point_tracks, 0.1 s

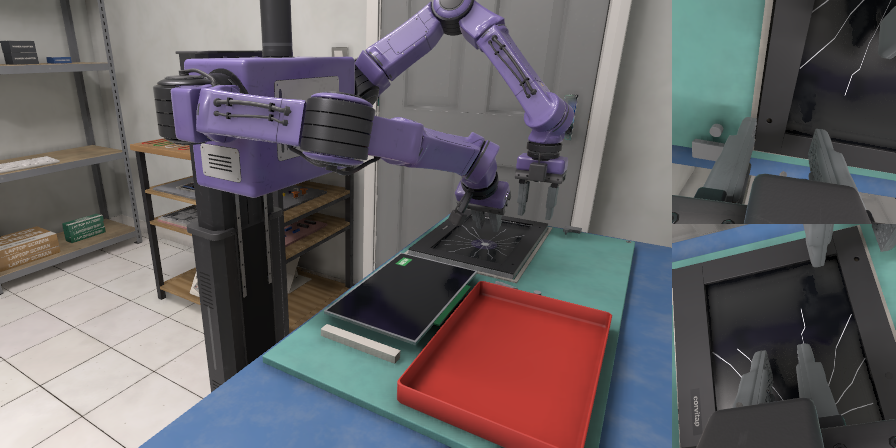R 330 -4 1016, 37 56 74, 81 20 -55, 24. L 444 -29 1046, 2 94 34, -83 -18 52, 47. Base. Camera 400, -1 -94 -35
0: (480.1, 187.0, 0.927)
1: (477.8, 219.4, 1.028)
2: (497.9, 223.3, 1.004)
10: (541.8, 156.7, 1.005)
11: (518.9, 207.6, 1.064)
12: (550.7, 212.5, 1.029)
base: (0.000, 0.000, 0.000)

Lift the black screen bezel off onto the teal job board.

0: (467.6, 188.2, 0.924)
1: (464.1, 220.1, 1.027)
2: (484.4, 223.5, 1.005)
10: (510.3, 155.7, 1.020)
11: (489.1, 205.9, 1.078)
12: (519.4, 210.8, 1.043)
